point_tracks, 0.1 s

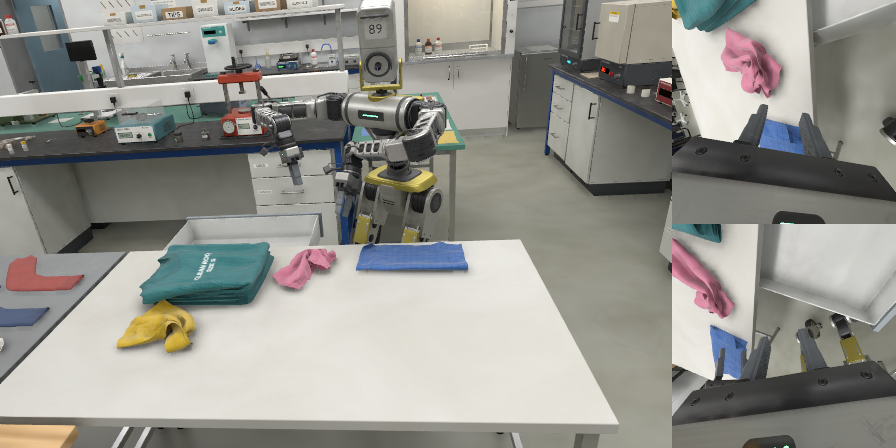R -137 -151 1731, 27 95 17, -32 -8 94, 40. L 21 -41 1623, -21 97 -9, 45 18 87, 45. Base. Camera 1571, -8 -90 -42
0: (287.0, 147.7, 1.711)
1: (298.7, 180.6, 1.703)
2: (294.6, 180.7, 1.759)
10: (348.8, 175.9, 1.634)
11: (345.5, 212.6, 1.651)
12: (336.9, 208.6, 1.594)
base: (0.000, 0.000, 0.000)

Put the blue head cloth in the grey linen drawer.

0: (289.8, 146.4, 1.700)
1: (300.0, 180.2, 1.700)
2: (294.2, 179.5, 1.753)
10: (348.8, 176.0, 1.634)
11: (345.6, 212.7, 1.651)
12: (337.0, 208.7, 1.594)
